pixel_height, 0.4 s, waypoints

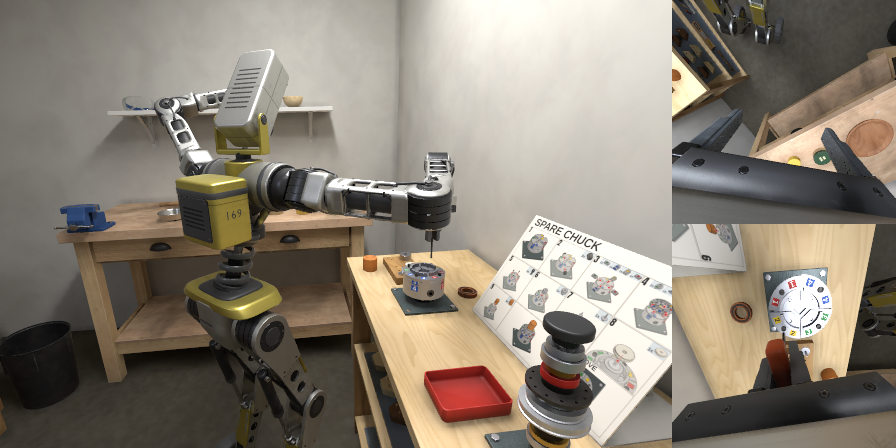R 269 325 951, 0 100 2, -96 0 -27, 15. L -319 98 1386, 0 100 0, -78 0 62, 110. Base. Camera 509, -1 28 96, 100 3 0

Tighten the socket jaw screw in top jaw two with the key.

R431234188500392501485 B500500500
